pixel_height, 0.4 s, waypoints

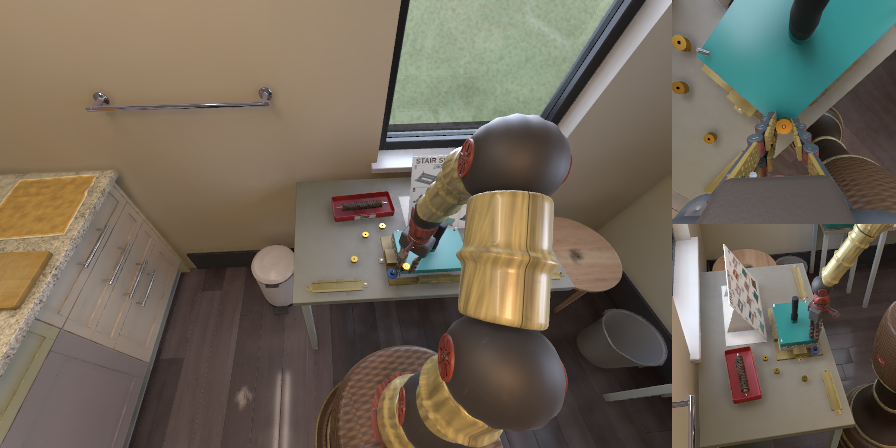R 243 854 468, 0 100 0, 76 0 -64, 23. Base. Camera 951, 0 80 60, 100 0 0

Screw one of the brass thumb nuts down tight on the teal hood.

R406264097501603500494
